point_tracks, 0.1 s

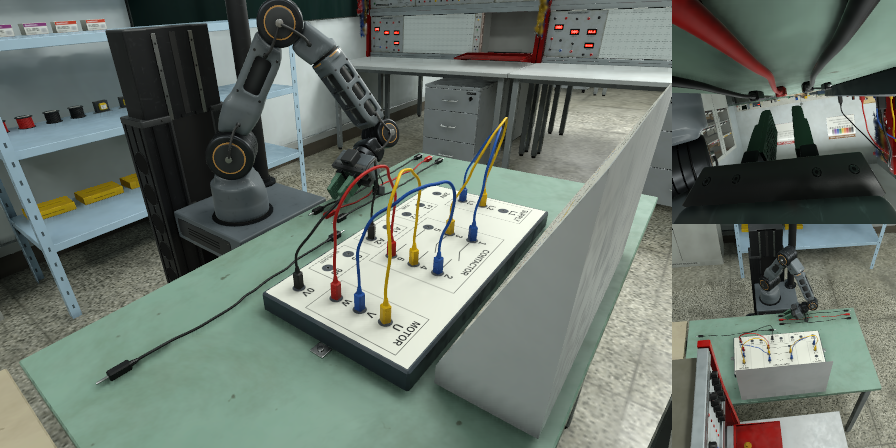R 7 -73 972, -54 77 -34, 76 27 -60, 22. Base. Camera 431, -5 -89 -46
0: (364.9, 154.1, 1.012)
1: (331.3, 189.4, 0.984)
2: (345.1, 193.4, 0.959)
base: (0.000, 0.000, 0.000)

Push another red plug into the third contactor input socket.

0: (358.3, 159.7, 1.000)
1: (324.2, 195.8, 0.971)
2: (338.1, 200.0, 0.946)
